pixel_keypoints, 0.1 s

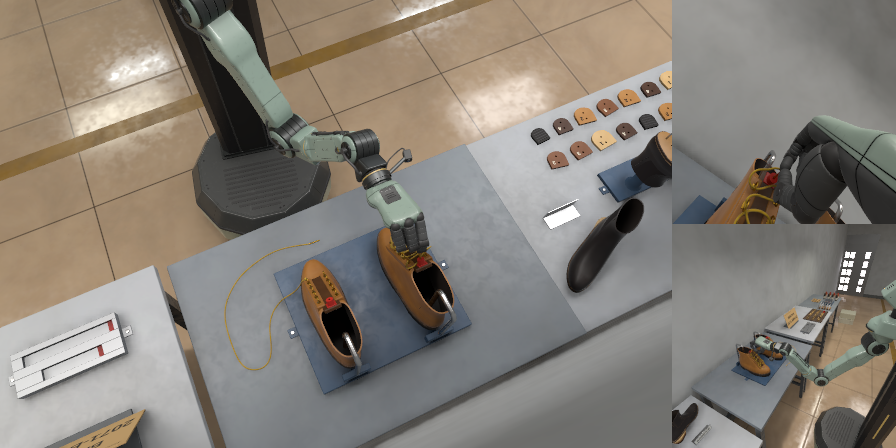R 176 59 1082, 30 87 39, 28 32 -91, 0, tips 22 47 128, 25 62 131, 8 53 82, -14 49 73. Camera 1236, -2 -39 -92

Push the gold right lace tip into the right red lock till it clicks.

R565470503t500502499i500497499m500500500r500500500
